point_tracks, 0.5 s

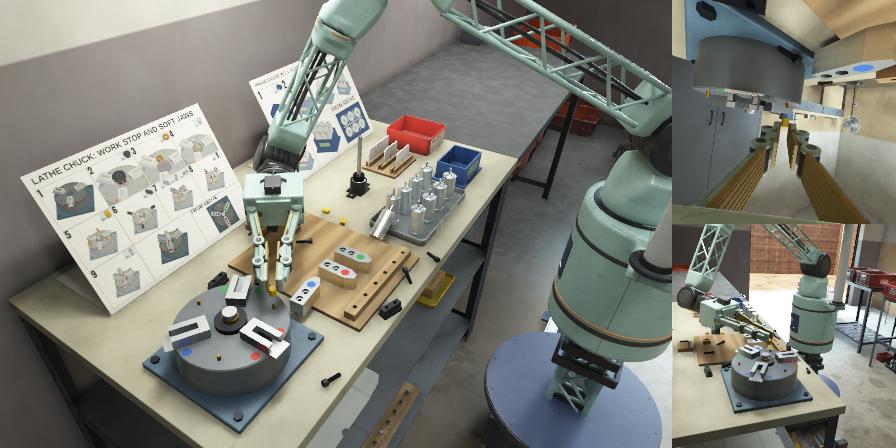R -111 91 844, 7 70 -71, 100 -4 6, 13. Base. Camera 701, 1 -81 -58
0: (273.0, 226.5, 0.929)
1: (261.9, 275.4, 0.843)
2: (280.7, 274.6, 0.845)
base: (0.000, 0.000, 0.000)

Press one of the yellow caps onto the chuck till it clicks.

0: (274.1, 236.5, 0.938)
1: (266.0, 282.7, 0.846)
2: (277.4, 282.3, 0.847)
